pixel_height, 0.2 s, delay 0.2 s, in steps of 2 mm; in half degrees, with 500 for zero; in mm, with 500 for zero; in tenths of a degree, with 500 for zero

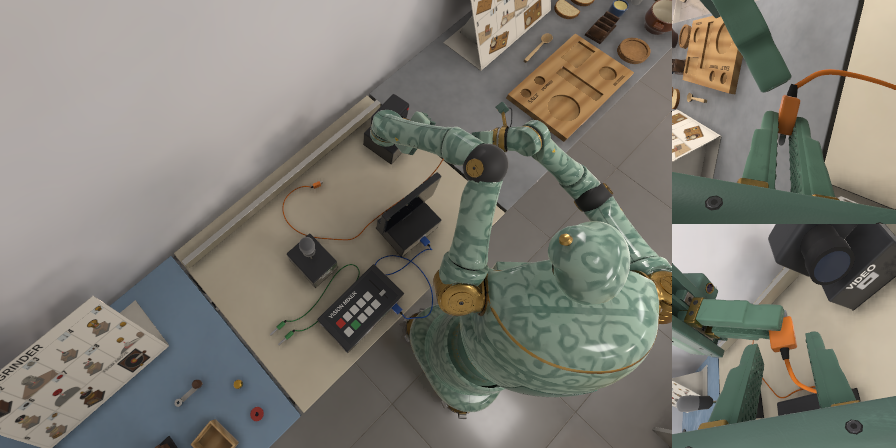R 292 1036 618, -84 47 27, 54 70 47, 35. L 251 1044 635, 75 62 23, -48 75 -45, 11. Base. Camera 2129, -4 94 34, 100 4 0

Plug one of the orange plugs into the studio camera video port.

R443140542500500500500 L435137542500500500489
